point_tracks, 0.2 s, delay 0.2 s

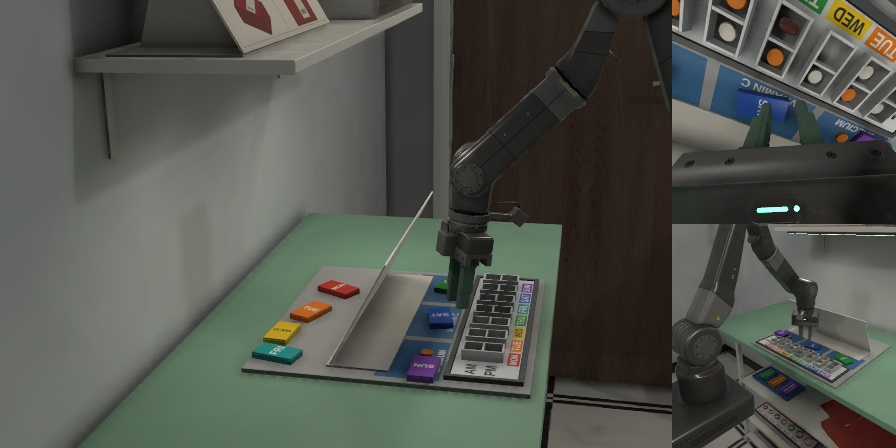R 204 123 1580, -9 96 26, 30 28 -91, 27. Base. Camera 645, -3 -96 -29
0: (466.3, 227.7, 1.549)
1: (451.3, 291.8, 1.601)
2: (462.9, 301.6, 1.558)
base: (0.000, 0.000, 0.000)

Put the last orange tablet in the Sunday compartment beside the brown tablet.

0: (447.4, 249.7, 1.478)
1: (426.1, 318.3, 1.519)
2: (445.0, 327.6, 1.481)
